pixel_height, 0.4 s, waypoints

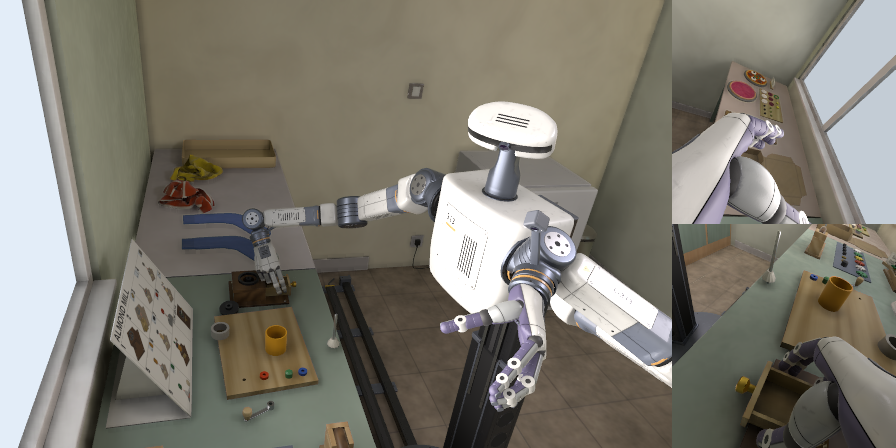R -105 999 1411, 32 95 6, 21 -1 -98, 71, tips 15 4 125, 24 89 126, 6 90 126, -10 41 62, -22 40 57. L 218 468 519, -87 39 -31, -37 -7 93, 96, tips 15 12 123, 21 -106 124, 4 -106 125, -13 -107 122, -28 -104 102. Base. Camera 1040, 4 48 88, 100 -8 0

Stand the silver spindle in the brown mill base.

R285273064497500515501i500500500m500500500r500500503l500500504 L471356572 B500500500
